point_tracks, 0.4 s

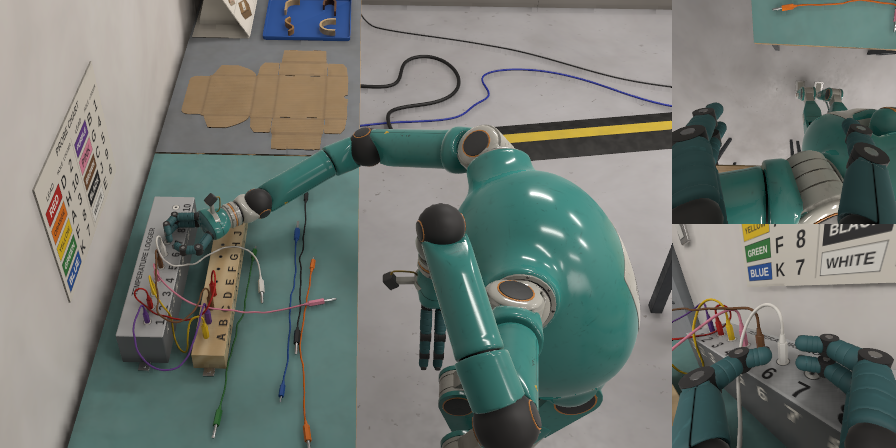R -379 42 1895, -82 39 -42, -57 -59 58, 22, tips 0 -21 130, 12 19 130, -12 19 131. L 158 174 1418, 0 72 69, 4 -69 72, 126, tips 0 75 145, 12 -74 147, -12 -74 147. Base. Camera 1449, 0 -73 -69
0: (214.7, 221.0, 1.945)
1: (172.3, 247.0, 1.883)
2: (163.9, 235.8, 1.908)
3: (0.000, -0.021, 0.130)
4: (0.012, 0.019, 0.130)
5: (-0.012, 0.019, 0.131)
10: (433.8, 277.5, 1.335)
11: (426.4, 293.2, 1.471)
12: (429.9, 360.2, 1.365)
13: (0.000, 0.075, 0.145)
14: (0.012, -0.074, 0.147)
15: (-0.012, -0.074, 0.147)
base: (0.000, 0.000, 0.000)

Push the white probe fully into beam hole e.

0: (234.1, 198.7, 1.912)
1: (195.8, 234.5, 1.871)
2: (185.5, 221.9, 1.889)
3: (0.000, -0.020, 0.130)
5: (-0.012, 0.019, 0.130)
10: (433.8, 277.6, 1.336)
11: (426.5, 293.3, 1.471)
12: (430.0, 360.2, 1.366)
